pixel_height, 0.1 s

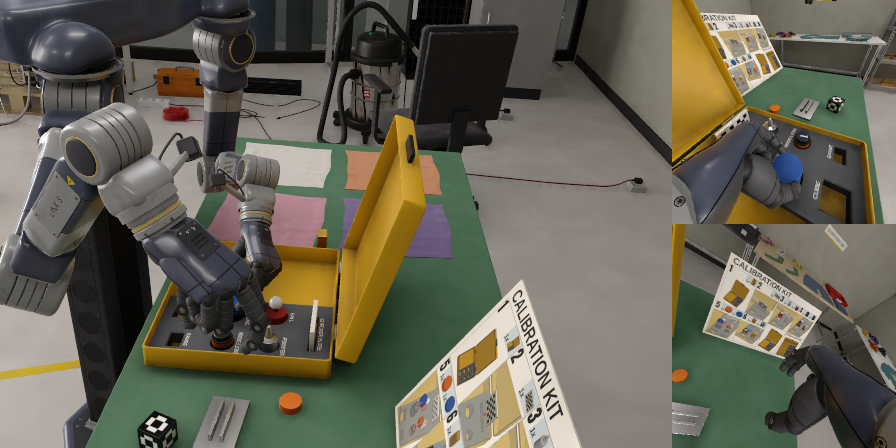R -105 479 580, 0 100 0, 92 0 -39, 62, tips 15 8 125, 23 85 125, 6 85 125, -10 40 66, -22 39 60. L -145 704 942, -44 82 -37, -64 0 77, 27, tips 16 -17 124, 15 -74 125, 6 -45 63, -10 -42 56, -22 -42 51. Base. Camera 771, 3 50 87, 100 -6 0

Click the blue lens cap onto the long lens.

R219328292500500500501t500500500i500499500m500500500r500500500l500500500 L232296065500500500485t501481496i502517496m500500500r500500500l501500500
